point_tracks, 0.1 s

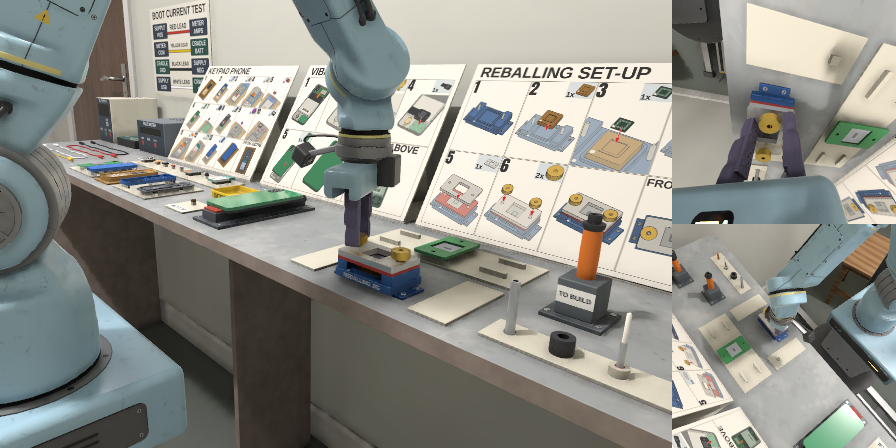R 33 6 646, -1 96 28, 37 -25 89, 29. Camera 237, 2 -96 -27
0: (363.6, 131.2, 0.612)
1: (354.3, 232.7, 0.624)
2: (367.0, 222.5, 0.668)

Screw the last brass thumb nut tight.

0: (358.7, 131.0, 0.613)
1: (358.4, 233.1, 0.623)
2: (353.6, 221.8, 0.670)
